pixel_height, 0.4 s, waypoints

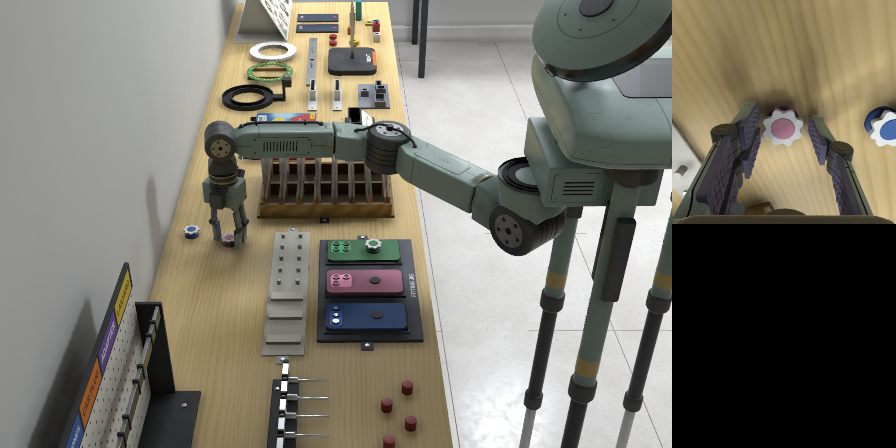R -255 1097 1603, 0 100 0, -94 0 34, 47. Base. Camera 1120, 0 55 83, 100 1 0

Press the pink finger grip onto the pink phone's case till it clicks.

R228234024500499500484 B500500500
